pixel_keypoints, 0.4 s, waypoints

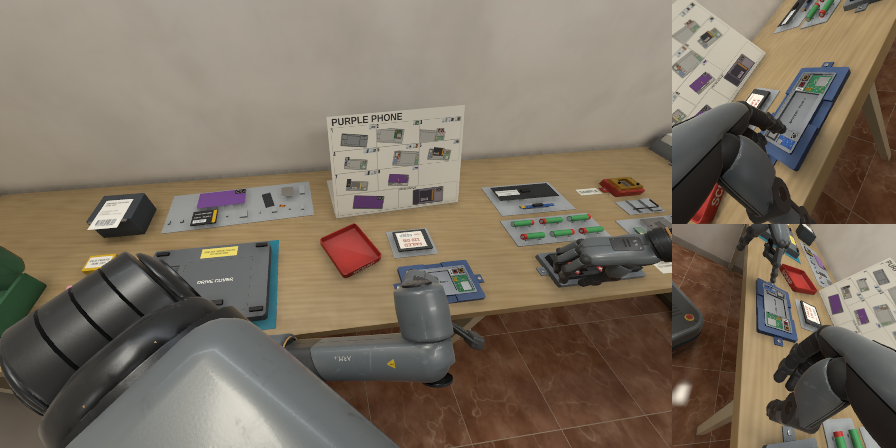R 531 121 565, 1 66 75, -93 -28 25, 21, tips 17 28 124, 25 66 125, 6 66 125, -14 66 121. L 182 184 571, 0 67 75, -40 68 -61, 71, tips 17 13 121, 29 -106 124, 6 -44 75, -13 -40 66. Base. Head 36 49. Camera 606, 0 -66 -76

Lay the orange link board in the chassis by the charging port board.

R781532500t500501500i500500500r500500500 L572549531556610545565577511t500479495i498515501m500500500r500500500 B500500500 E500500
